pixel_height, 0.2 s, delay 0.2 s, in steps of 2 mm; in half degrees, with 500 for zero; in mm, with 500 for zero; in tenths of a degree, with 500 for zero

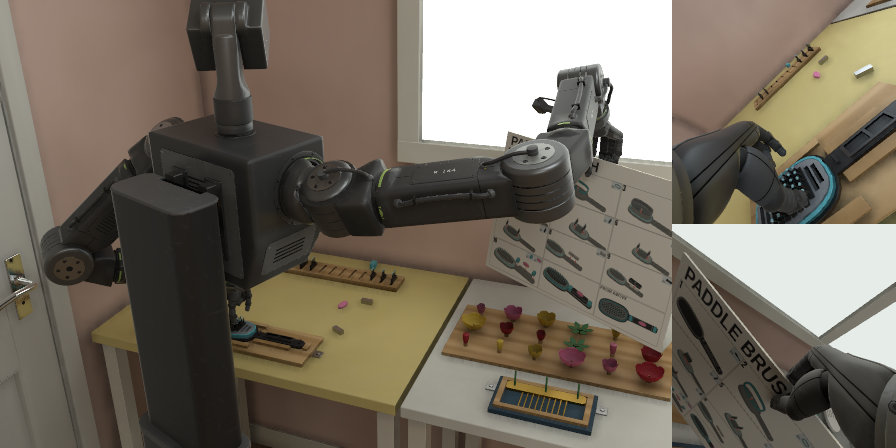R 456 476 1304, 0 100 0, 68 0 73, 0, tips 12 30 105, 16 42 105, 4 41 103, -11 38 102, -23 41 92. L -260 893 1532, 0 100 1, -39 1 -92, 32, tips 13 -9 104, 13 -70 105, 5 -37 62, -8 -34 55, -18 -33 50. Base. Camera 1758, -1 40 92, 100 4 0

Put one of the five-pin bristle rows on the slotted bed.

R589167642500500500500t500515494i500490496m500499499r501498499l500500500 L259289438500500500501t500500500m500500500r500500500l500500501 B500500500
